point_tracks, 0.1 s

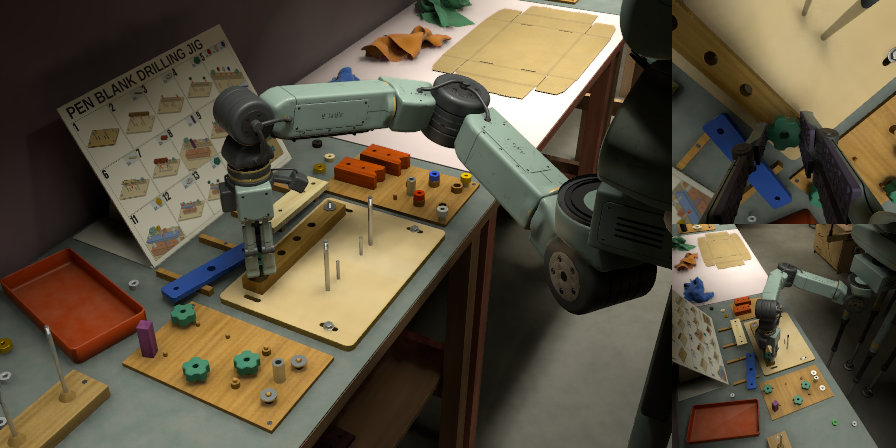R -122 52 1280, 3 83 56, 23 53 -81, 34. Base. Camera 1668, -3 -83 -56
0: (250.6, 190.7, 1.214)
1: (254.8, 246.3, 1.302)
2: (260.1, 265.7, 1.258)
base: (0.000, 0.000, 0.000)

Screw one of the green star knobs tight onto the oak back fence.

0: (250.7, 190.6, 1.214)
1: (258.3, 252.0, 1.289)
2: (256.5, 259.5, 1.272)
